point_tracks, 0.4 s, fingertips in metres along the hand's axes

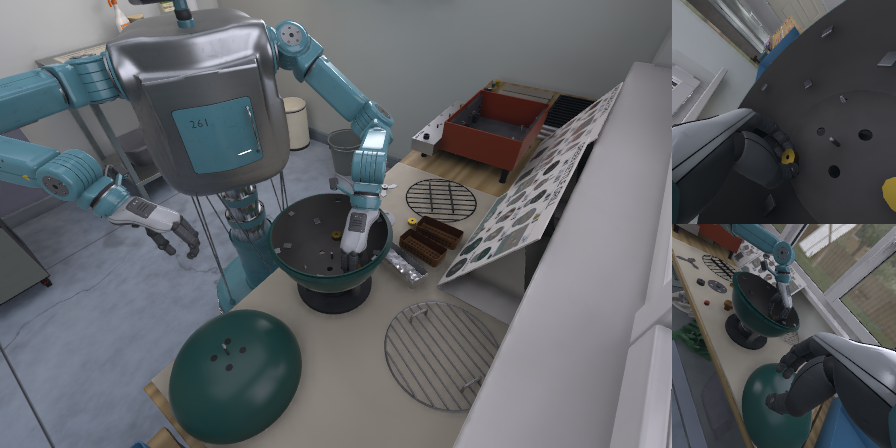R -314 53 683, 15 73 66, 97 3 -25, 33, tips 15 23 124, 23 71 125, 7 71 125. L 45 94 759, 11 75 65, 30 -65 69, 17, tips 15 -32 123, 24 -65 126, 6 -64 124. Base. Camera 1492, -5 -73 -68
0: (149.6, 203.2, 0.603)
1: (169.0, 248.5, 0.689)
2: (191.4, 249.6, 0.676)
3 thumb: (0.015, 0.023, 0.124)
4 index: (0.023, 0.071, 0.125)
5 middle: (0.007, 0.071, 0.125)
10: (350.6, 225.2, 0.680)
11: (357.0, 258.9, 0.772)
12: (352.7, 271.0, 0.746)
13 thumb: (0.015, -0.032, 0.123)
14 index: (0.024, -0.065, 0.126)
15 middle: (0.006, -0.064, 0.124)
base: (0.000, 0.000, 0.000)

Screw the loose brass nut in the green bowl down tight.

0: (149.6, 203.1, 0.603)
1: (168.9, 248.4, 0.689)
2: (191.3, 249.5, 0.676)
10: (350.4, 225.3, 0.680)
11: (359.0, 263.0, 0.762)
12: (350.2, 267.1, 0.755)
13 thumb: (0.016, -0.037, 0.123)
14 index: (0.023, -0.060, 0.125)
15 middle: (0.006, -0.061, 0.124)
